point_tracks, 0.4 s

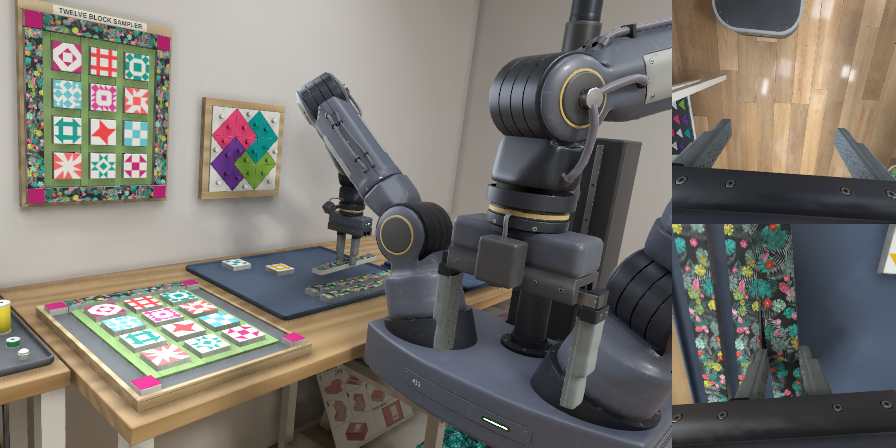R 28 93 1396, -10 98 20, -78 -20 59, 31. L 145 119 458, -9 98 19, 70 20 -69, 110. Base. Camera 421, 9 -98 -19
0: (350.0, 213.7, 1.373)
1: (353.1, 260.3, 1.381)
2: (337.8, 255.8, 1.411)
10: (524.5, 225.7, 0.434)
11: (578.0, 392.0, 0.413)
12: (439.7, 334.3, 0.502)
base: (0.000, 0.000, 0.000)

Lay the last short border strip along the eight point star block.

0: (337.0, 212.5, 1.318)
1: (340.6, 260.3, 1.333)
2: (324.1, 257.2, 1.348)
10: (524.6, 225.9, 0.434)
11: (578.1, 392.4, 0.413)
12: (439.7, 334.5, 0.502)
